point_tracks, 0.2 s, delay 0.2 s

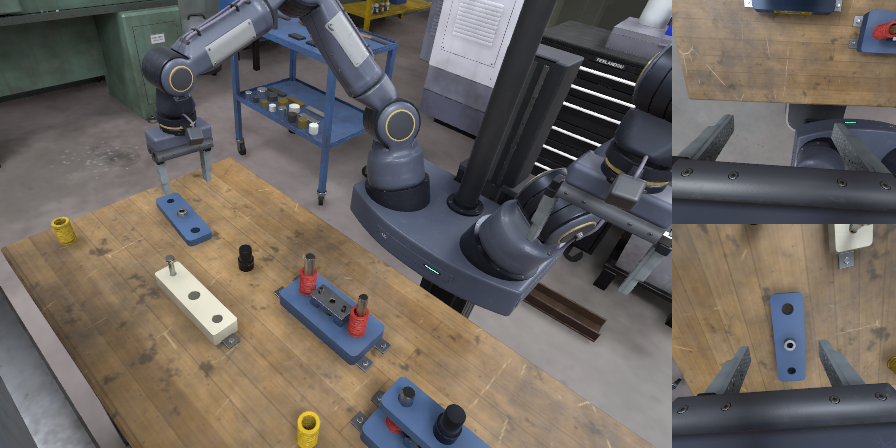R -304 -87 849, -10 77 64, -75 37 -55, 76. L 311 41 534, -9 76 65, -70 -51 50, 110. Base. Camera 636, 9 -76 -64
0: (177.3, 126.4, 0.773)
1: (207.4, 173.1, 0.876)
2: (162.8, 187.7, 0.822)
10: (629.6, 177.1, 0.456)
11: (530.9, 228.5, 0.566)
12: (631.8, 284.6, 0.501)
base: (0.000, 0.000, 0.000)

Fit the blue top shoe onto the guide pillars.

0: (168.8, 146.7, 0.828)
1: (198.2, 188.3, 0.931)
2: (155.6, 202.6, 0.878)
10: (629.5, 176.9, 0.456)
11: (530.7, 228.4, 0.566)
12: (631.6, 284.5, 0.501)
